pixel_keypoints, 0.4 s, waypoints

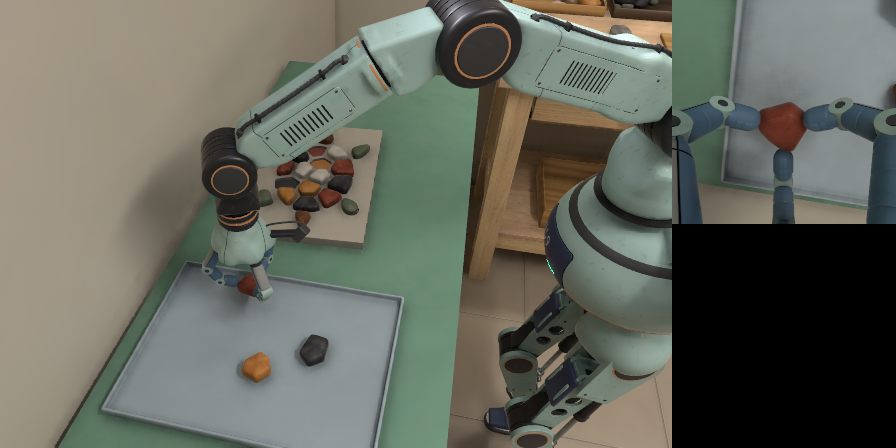R -140 99 930, 1 72 70, -47 62 -63, 39, tips 0 -30 133, 24 12 133, -23 13 133. Base. Camera 765, -1 -72 -69

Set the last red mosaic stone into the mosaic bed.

R409482508425548502411575512t500506497i488494493m512494493 B500500500
